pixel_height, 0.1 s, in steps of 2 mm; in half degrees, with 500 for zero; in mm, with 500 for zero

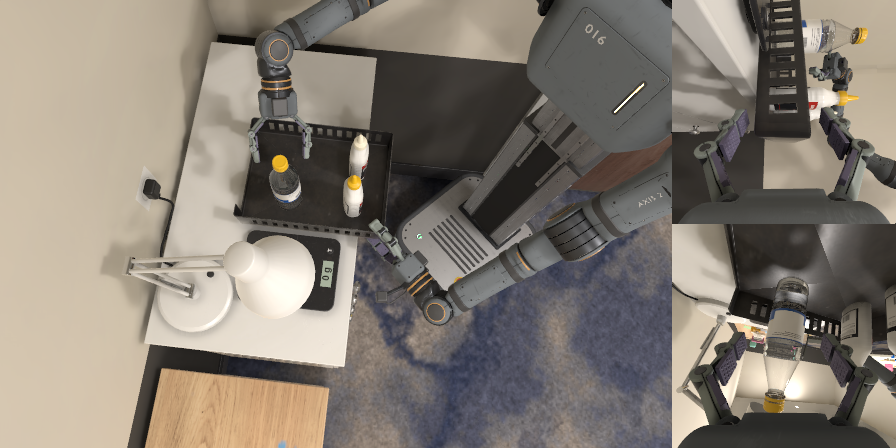R -122 1002 469, 2 68 -73, 98 14 16, 96. L 84 1092 325, -64 0 77, 0 -100 1, 92. Camera 2077, 0 95 30, 100 0 0

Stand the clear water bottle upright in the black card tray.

R277158534513485511500 L371230492500500500500
